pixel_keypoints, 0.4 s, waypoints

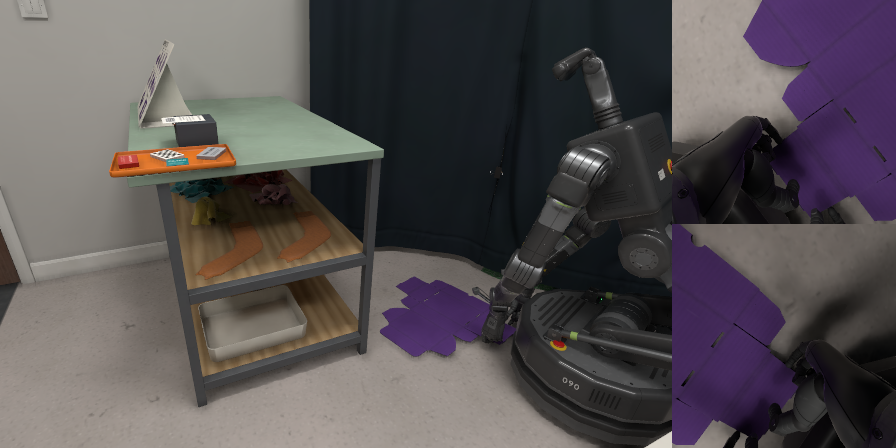R 719 410 1670, -56 82 -9, 53 44 72, 39, tips 15 10 116, 15 84 117, 6 44 75, -10 40 66, -22 39 60. L 641 437 1611, 52 45 73, 56 -82 10, 39, tips 15 -9 116, 15 -84 117, 6 -43 74, -10 -40 66, -21 -39 60. Base. Camera 1148, 2 -90 -44

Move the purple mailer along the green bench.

R683603495667637495670642489t500500500i501489499m500500500r500500500l501499499 L650640500661644498655659499t499500500i501511500m500500499r500500500l500500500 B500500500
